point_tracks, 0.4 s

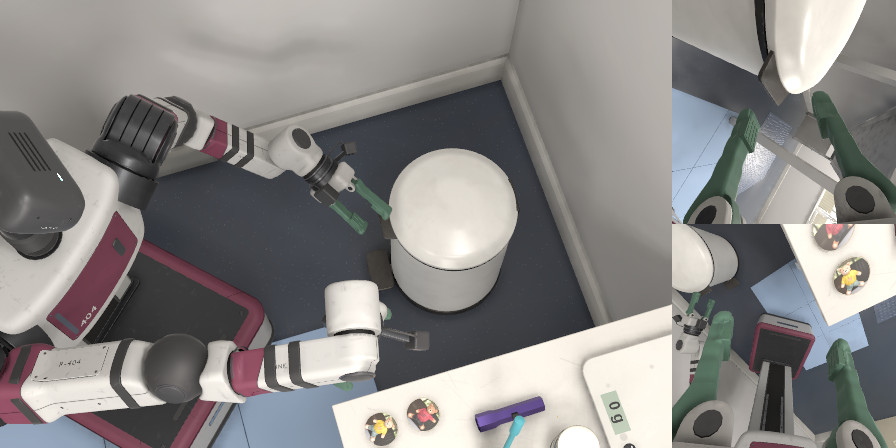R 36 172 1503, 8 33 94, -48 84 -25, 100. L 68 -12 2048, 72 63 28, 61 -38 -70, 59. Camera 2313, -5 -33 -94
0: (355.8, 324.9, 1.390)
1: (380.8, 308.7, 1.518)
2: (340.2, 382.5, 1.488)
10: (325.4, 176.2, 2.014)
11: (383.6, 208.7, 2.020)
12: (357.7, 224.3, 2.075)

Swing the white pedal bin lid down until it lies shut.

0: (355.6, 324.8, 1.390)
1: (380.6, 308.5, 1.518)
2: (340.1, 382.4, 1.488)
10: (304.5, 170.5, 1.970)
11: (371.1, 199.2, 1.961)
12: (331.9, 224.0, 2.045)
